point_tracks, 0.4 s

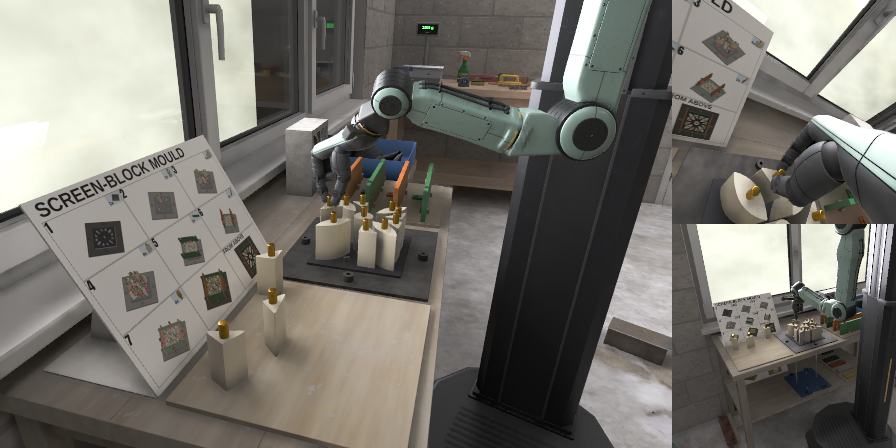R -11 -60 970, -4 90 42, -72 -32 61, 0, tips 21 42 148, 22 68 150, 8 54 76, -13 52 68. Base. Camera 466, 2 -92 -40
0: (332.1, 140.5, 0.919)
1: (333.2, 196.5, 0.964)
2: (326.5, 193.9, 0.976)
3: (0.021, 0.042, 0.148)
4: (0.022, 0.068, 0.150)
5: (0.008, 0.054, 0.076)
6: (-0.013, 0.052, 0.068)
base: (0.000, 0.000, 0.000)

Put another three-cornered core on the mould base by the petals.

0: (332.3, 149.3, 0.926)
1: (333.2, 204.5, 0.971)
2: (326.6, 201.8, 0.983)
3: (0.023, 0.059, 0.143)
4: (0.024, 0.052, 0.144)
5: (0.008, 0.053, 0.077)
6: (-0.013, 0.051, 0.068)
